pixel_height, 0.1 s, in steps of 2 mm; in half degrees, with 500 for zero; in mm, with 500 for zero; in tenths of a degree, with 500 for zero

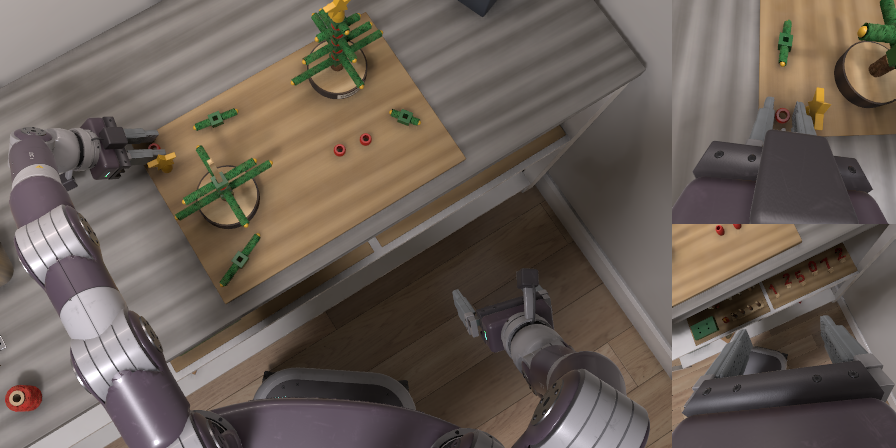R 246 1193 168, -17 80 57, 96 0 29, 94. L -317 1312 443, 68 68 28, 38 -1 -92, 28. Base. Camera 2163, 1 97 22, 100 -1 0

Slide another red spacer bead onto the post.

R490290485500500500500 L152145424500500500500 B500500500
